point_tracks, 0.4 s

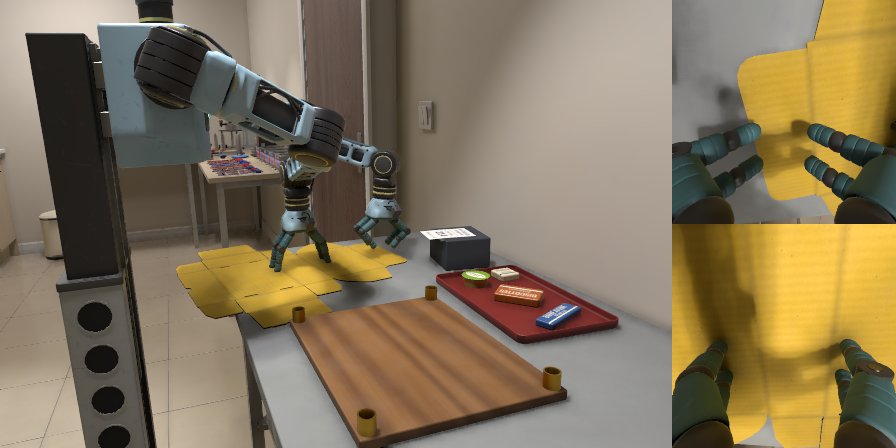R -88 92 1266, 4 97 24, -91 13 -40, 112, tips 18 -66 130, 19 66 131, -19 67 131, -19 -67 130. L 116 63 1324, -5 98 21, -95 2 -32, 40, tips 19 28 112, 19 -28 113, -19 -28 113, -19 28 113. Base. Camera 401, -4 -97 -24
0: (296.9, 213.1, 1.237)
1: (323.7, 255.7, 1.292)
2: (274.3, 264.3, 1.240)
3: (0.018, -0.066, 0.130)
4: (0.019, 0.066, 0.131)
5: (-0.019, 0.067, 0.131)
6: (-0.019, -0.067, 0.130)
10: (382.5, 201.9, 1.299)
11: (368.8, 247.6, 1.314)
12: (390.0, 246.8, 1.333)
13: (0.019, 0.028, 0.112)
14: (0.019, -0.028, 0.113)
15: (-0.019, -0.028, 0.113)
16: (-0.019, 0.028, 0.113)
base: (0.000, 0.000, 0.000)

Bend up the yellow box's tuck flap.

0: (293.0, 218.5, 1.219)
1: (321.6, 262.6, 1.266)
2: (269.2, 269.4, 1.230)
3: (0.018, -0.067, 0.131)
5: (-0.019, 0.066, 0.131)
6: (-0.019, -0.066, 0.131)
10: (382.7, 203.2, 1.299)
11: (369.0, 248.9, 1.315)
12: (390.2, 248.1, 1.334)
13: (0.019, 0.028, 0.113)
14: (0.019, -0.029, 0.113)
15: (-0.019, -0.029, 0.113)
16: (-0.019, 0.029, 0.114)
